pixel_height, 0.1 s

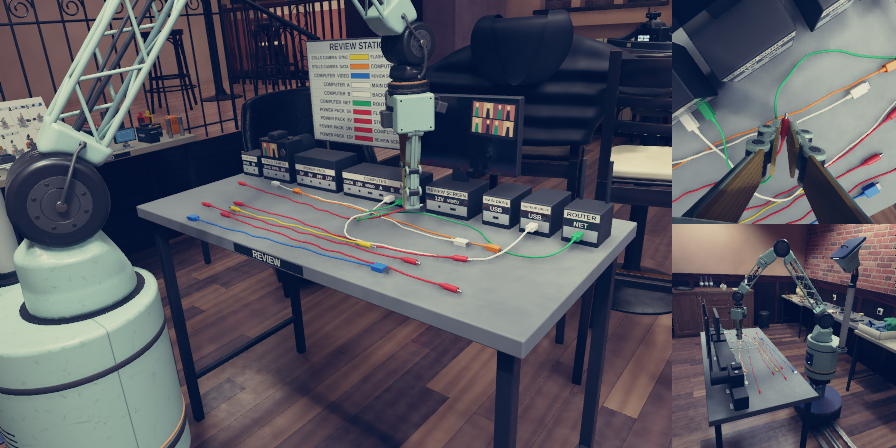R 143 391 1154, 0 100 0, 12 0 -99, 10. Base. Camera 466, -3 36 93, 100 8 0

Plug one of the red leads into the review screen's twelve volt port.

R414197074501466499490 B500500500
